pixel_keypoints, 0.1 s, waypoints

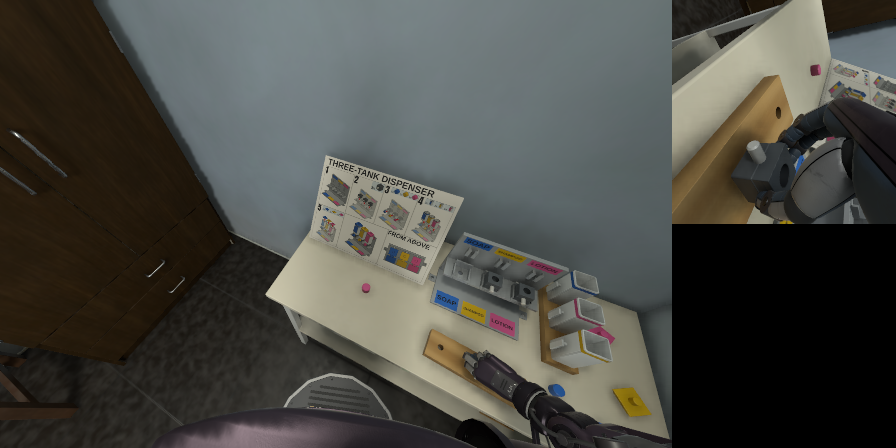R 352 344 586, 27 15 95, -86 -40 31, 30, tips 12 17 104, 20 60 105, 5 61 105, -8 33 52, -17 33 47. Base. Head 7 52. Camera 730, 0 -61 -79

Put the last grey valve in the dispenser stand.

R667743455655712467639699460t502527491i499486496m500487496r500500498l500500498 B500500500
